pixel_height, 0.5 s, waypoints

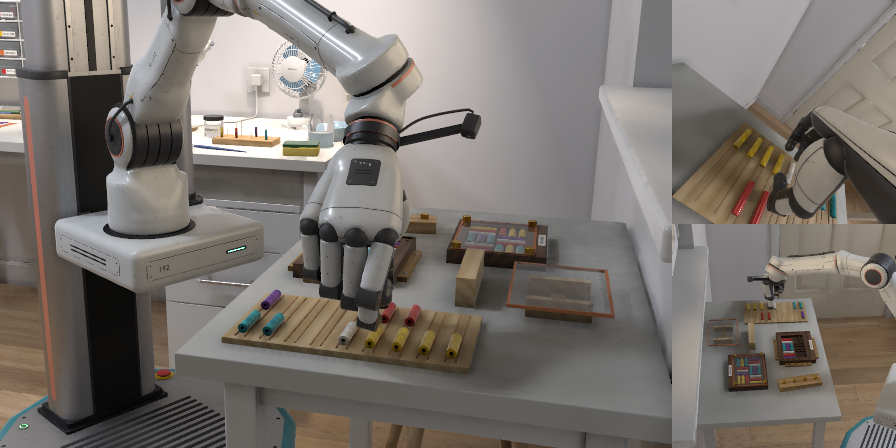R 48 344 837, 1 100 1, -21 1 -98, 26, tips 23 33 155, 24 99 156, 9 62 105, -14 57 94, -31 56 84. Base. Camera 377, 0 27 96, 100 -1 0

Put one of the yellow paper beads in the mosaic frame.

R374337013499507501499t500500500i500500500m500500500r500500499l501500499 B500500500
